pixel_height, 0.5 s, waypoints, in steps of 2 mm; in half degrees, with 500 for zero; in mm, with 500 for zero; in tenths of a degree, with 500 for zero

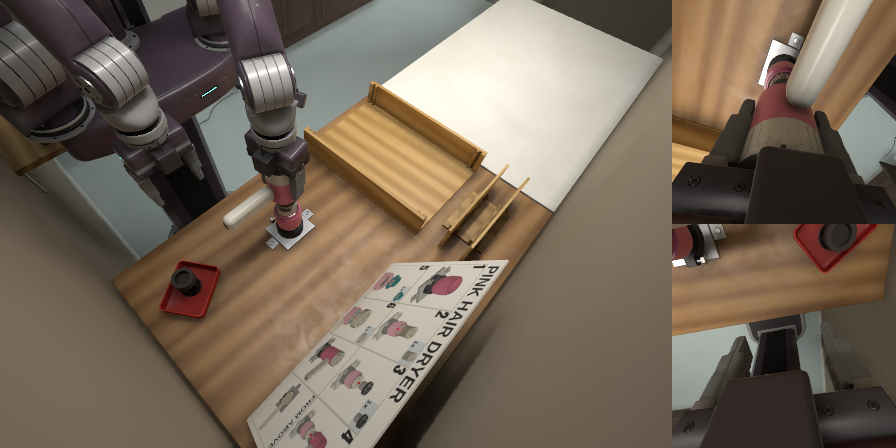R -263 499 360, -1 100 0, -68 0 -73, 72. L -77 520 382, 0 100 1, -85 0 53, 58. Base. Camera 1551, 4 87 50, 100 -5 0

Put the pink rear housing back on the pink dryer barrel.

R176183526500500500500 L284196492500500500490 B500500500
